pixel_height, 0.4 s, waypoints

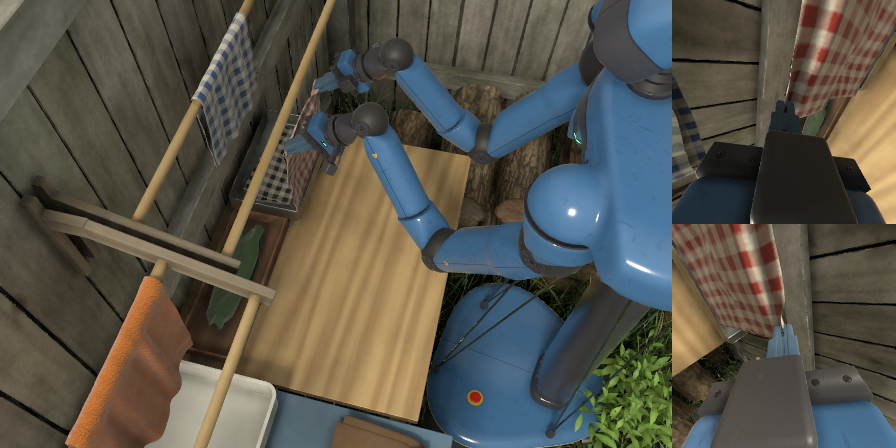R -88 1108 1089, -78 59 22, -57 -81 16, 2. L -151 1108 903, -78 59 22, 57 81 -16, 2. Base. Camera 1423, -4 85 53, 100 5 0

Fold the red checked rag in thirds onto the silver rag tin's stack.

R317075315501500501499 L289136314501502499498 B500500500
